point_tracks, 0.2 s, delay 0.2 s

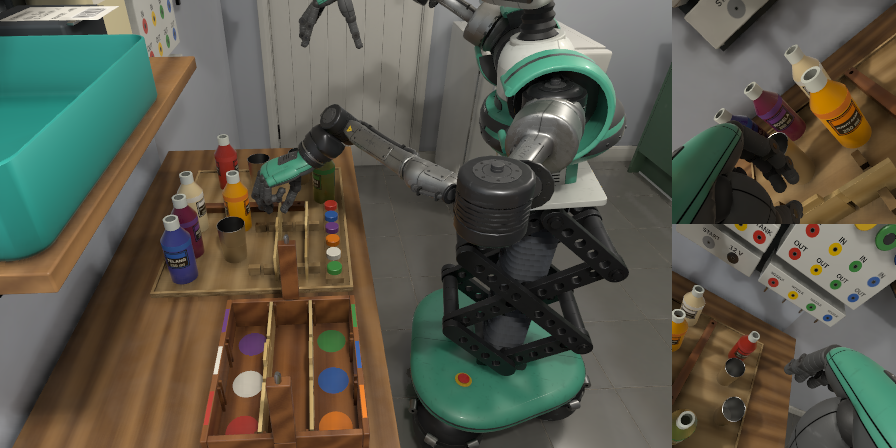R -9 -391 1007, 1 81 58, -99 -9 14, 96, tips 15 -12 123, 21 106 124, 4 106 125, -13 107 122, -28 104 102. L -119 -36 945, -14 81 57, 99 9 11, 13, tips 15 -32 124, 24 -61 125, 7 -61 125, -10 -40 66, -22 -39 60. Base. Camera 641, 0 -81 -58
0: (329.9, -21.4, 0.937)
1: (357.4, 41.9, 0.999)
2: (304.3, 39.9, 1.015)
3: (0.015, -0.012, 0.123)
4: (0.021, 0.106, 0.124)
5: (0.004, 0.106, 0.125)
6: (-0.013, 0.107, 0.122)
7: (-0.028, 0.104, 0.102)
10: (279.9, 151.8, 0.877)
11: (284.1, 205.9, 0.947)
12: (267.5, 204.3, 0.944)
13: (0.015, -0.032, 0.124)
14: (0.024, -0.061, 0.125)
15: (0.007, -0.061, 0.125)
16: (-0.010, -0.040, 0.066)
17: (-0.022, -0.039, 0.060)
base: (0.000, 0.000, 0.000)

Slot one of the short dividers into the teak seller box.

0: (330.0, -21.5, 0.937)
1: (357.5, 41.9, 0.999)
2: (304.3, 39.8, 1.015)
10: (279.8, 156.9, 0.881)
11: (283.7, 210.3, 0.952)
12: (267.3, 208.8, 0.948)
13: (0.015, -0.033, 0.124)
14: (0.024, -0.060, 0.125)
16: (-0.010, -0.040, 0.065)
17: (-0.021, -0.039, 0.059)
